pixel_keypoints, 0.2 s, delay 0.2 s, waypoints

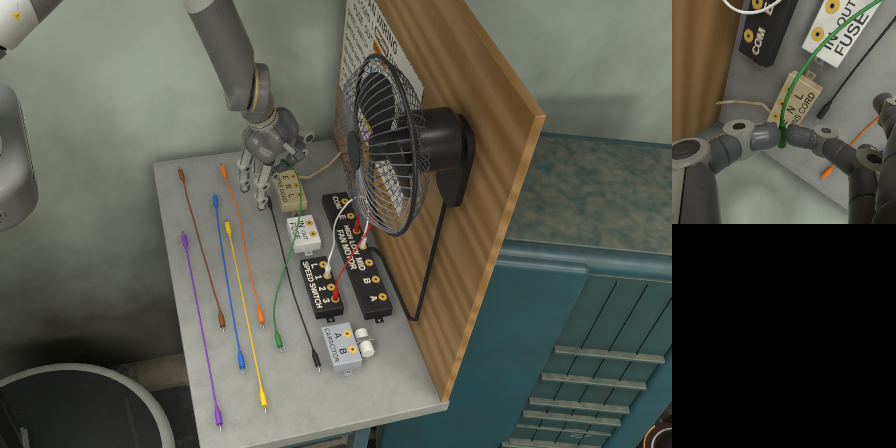R -101 -122 1589, 20 43 88, -76 64 -14, 3, tips 0 -15 158, 30 95 176, 0 11 160, -30 95 176. Base. Camera 1211, 7 -68 -73

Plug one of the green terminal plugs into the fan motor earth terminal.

R457361505487414490482423488t500514490i500499500m500477484 B500500500
